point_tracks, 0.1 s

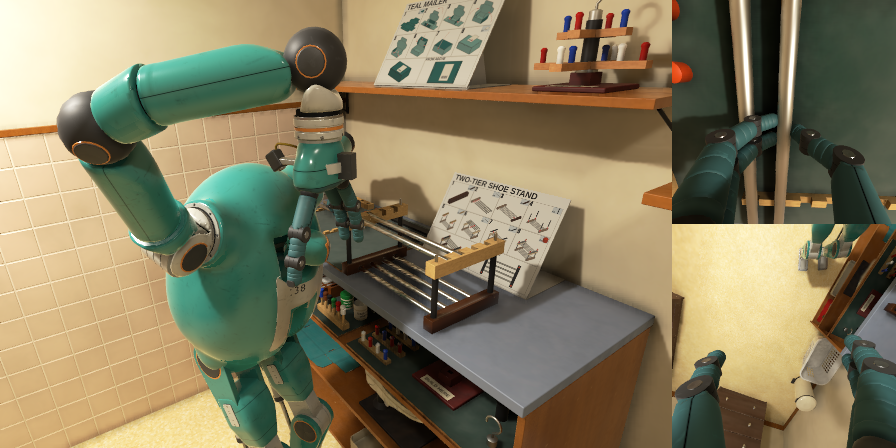R -13 35 562, 4 94 35, 49 -33 81, 126, tips 0 -75 146, 12 74 147, -12 74 147. L 9 -51 1854, 4 94 35, -85 22 -49, 11, tips 0 14 146, 12 -14 147, -12 -13 147. Base. Camera 1485, -4 -93 -36
0: (319.9, 160.1, 0.520)
1: (293.9, 272.5, 0.503)
2: (350.2, 230.5, 0.622)
3: (0.000, -0.075, 0.146)
4: (0.012, 0.074, 0.147)
5: (-0.012, 0.074, 0.147)
10: (335.9, 184.9, 1.812)
11: (334.1, 212.2, 1.846)
12: (340.1, 210.7, 1.861)
13: (0.000, 0.014, 0.146)
14: (0.012, -0.014, 0.147)
15: (-0.012, -0.013, 0.147)
base: (0.000, 0.000, 0.000)

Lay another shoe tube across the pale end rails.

0: (319.6, 160.2, 0.520)
1: (293.6, 272.6, 0.503)
2: (350.0, 230.6, 0.621)
10: (335.8, 180.7, 1.804)
11: (335.0, 207.9, 1.841)
12: (338.9, 206.9, 1.851)
13: (0.000, 0.000, 0.139)
14: (0.012, -0.003, 0.142)
15: (-0.012, -0.002, 0.143)
